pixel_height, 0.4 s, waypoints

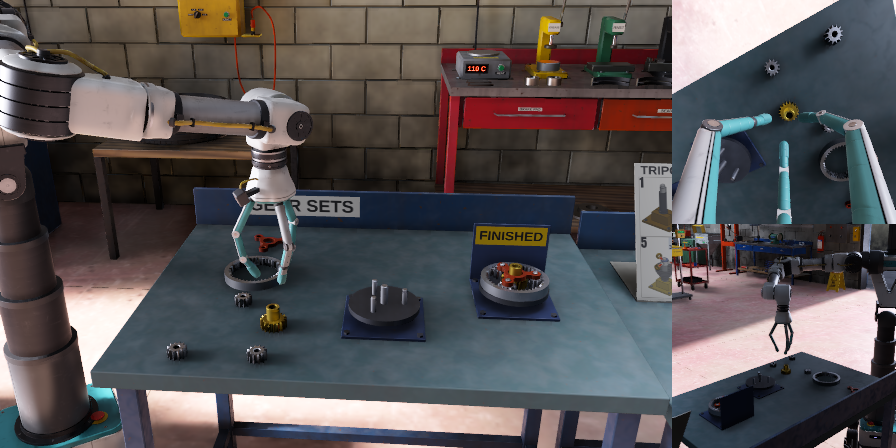R -116 536 1050, 0 100 0, -49 0 87, 48, tips 0 -28 200, 27 16 200, -27 15 200. Base. Camera 660, 0 39 92, 100 1 0

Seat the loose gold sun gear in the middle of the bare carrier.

R270284091500500500478t500511498i488493497m513492497 B500500500
